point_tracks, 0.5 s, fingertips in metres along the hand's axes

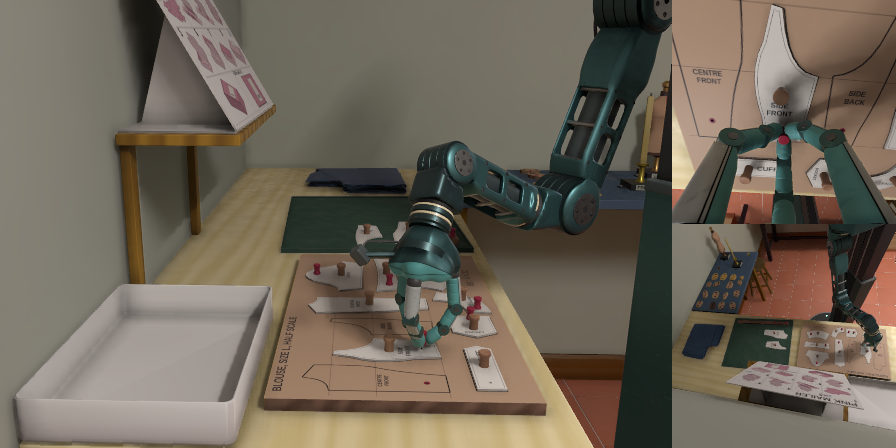R 122 158 984, -1 96 26, 46 -23 86, 5, tips 0 -11 151, 9 5 151, -10 6 151. Base. Camera 455, 0 -96 -27
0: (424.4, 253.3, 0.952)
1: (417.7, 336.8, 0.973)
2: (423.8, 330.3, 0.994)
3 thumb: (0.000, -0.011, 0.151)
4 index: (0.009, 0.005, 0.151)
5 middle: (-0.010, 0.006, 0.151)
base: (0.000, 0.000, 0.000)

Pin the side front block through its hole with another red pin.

0: (425.9, 269.6, 0.961)
1: (418.7, 352.8, 0.980)
2: (426.5, 344.1, 1.007)
3 thumb: (0.000, 0.008, 0.139)
4 index: (-0.015, -0.009, 0.132)
5 middle: (0.015, -0.009, 0.132)
